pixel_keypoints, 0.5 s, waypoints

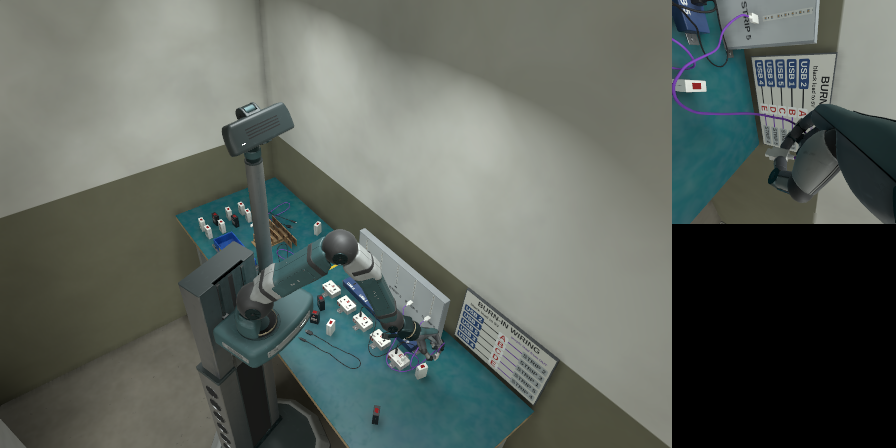R 343 447 1593, 45 89 6, 72 -40 56, 4, tips 17 33 107, 18 59 110, 6 45 63. Base. Camera 1617, 1 -76 -65

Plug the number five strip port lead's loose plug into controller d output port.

R586650499600699501604695497t502515492i503484490m500500500 B500500500
